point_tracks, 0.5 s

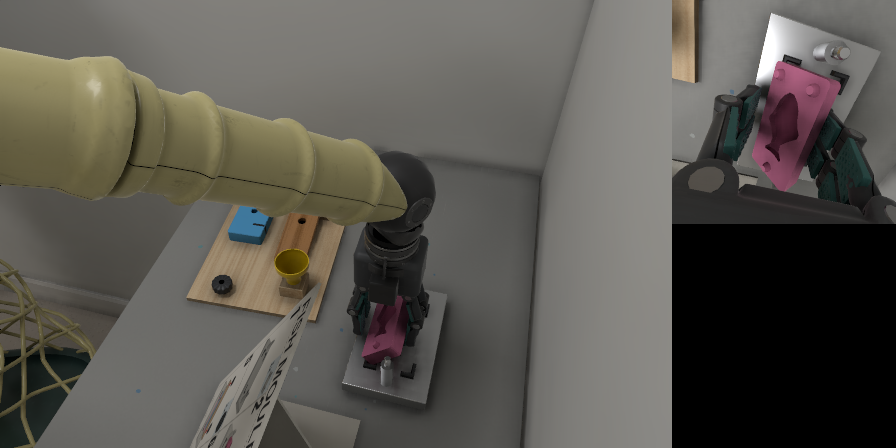R 69 127 799, 3 70 71, 96 18 -21, 57. Camera 711, -2 -70 -71
0: (389.7, 259.0, 0.713)
1: (358.6, 311.7, 0.807)
2: (414.9, 323.9, 0.790)

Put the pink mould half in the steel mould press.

0: (391.4, 260.1, 0.713)
1: (359.0, 312.4, 0.807)
2: (417.5, 325.1, 0.790)
